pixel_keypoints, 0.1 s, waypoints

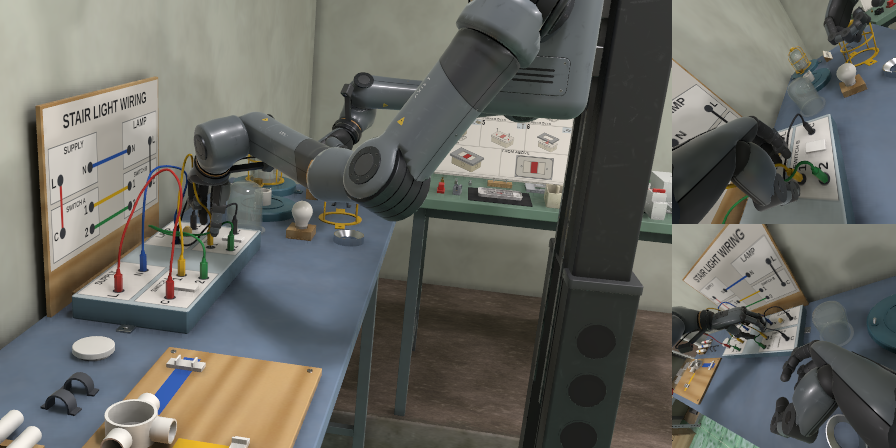R -17 -98 1534, 16 65 -74, -91 38 13, 11, tips 17 27 108, 26 65 109, 6 44 75, -13 40 66. L -229 -4 1393, -12 90 41, 33 43 -84, 32, tips 17 -20 123, 26 -70 124, 6 -69 124, -13 -40 67. Base. Camera 1366, 6 -95 -30

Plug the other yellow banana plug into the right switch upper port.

R482377500499422500483433501i500500500m500500499r500500500 L379405501379503502373487499t500496500i500500500m500500500r500500500 B500500500
